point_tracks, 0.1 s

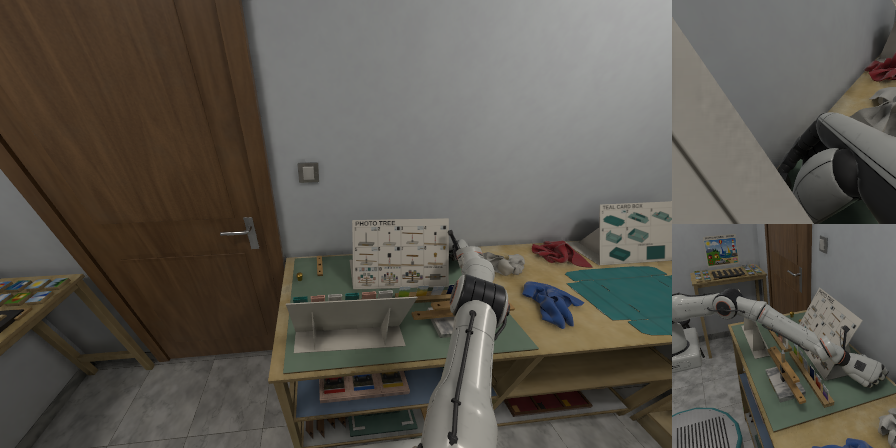R 538 135 1162, -37 22 90, 87 -26 42, 7, tips 21 45 176, 23 87 178, 9 61 97, -13 57 87, -30 57 78. Base. Camera 775, 0 -84 -53
0: (458.7, 246.0, 1.054)
1: (436.8, 249.8, 1.157)
2: (440.4, 248.2, 1.168)
3: (0.021, 0.045, 0.176)
4: (0.023, 0.087, 0.178)
5: (0.009, 0.061, 0.097)
6: (-0.013, 0.057, 0.087)
7: (-0.030, 0.057, 0.078)
base: (0.000, 0.000, 0.000)

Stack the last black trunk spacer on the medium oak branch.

0: (460.1, 244.8, 1.045)
1: (438.3, 248.6, 1.149)
2: (440.9, 247.4, 1.157)
3: (0.024, 0.066, 0.170)
4: (0.025, 0.066, 0.171)
5: (0.009, 0.062, 0.093)
6: (-0.014, 0.058, 0.083)
7: (-0.030, 0.058, 0.075)
